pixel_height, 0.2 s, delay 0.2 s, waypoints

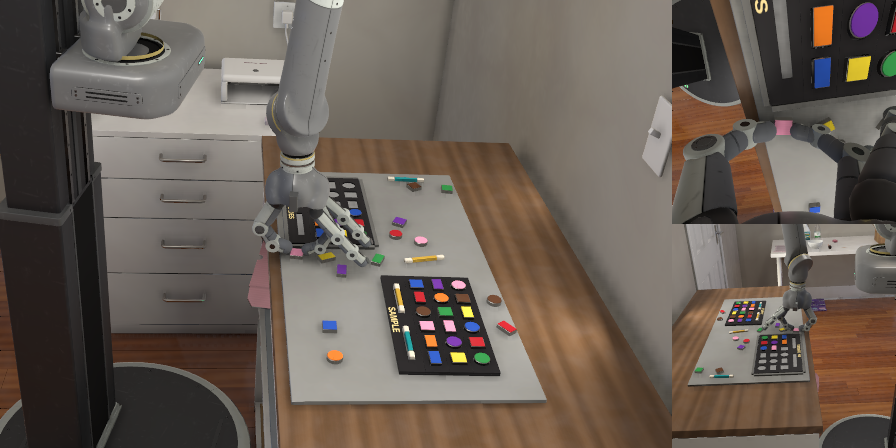R 0 881 1357, 6 100 0, 100 -6 -8, 16, tips 0 -22 159, 30 124 157, 0 18 161, -30 121 160. Base. Camera 899, 4 52 86, 100 -8 0

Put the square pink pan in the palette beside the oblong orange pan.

R296248022500500500485t500502499i500493506m500496497r500496503 B501500500
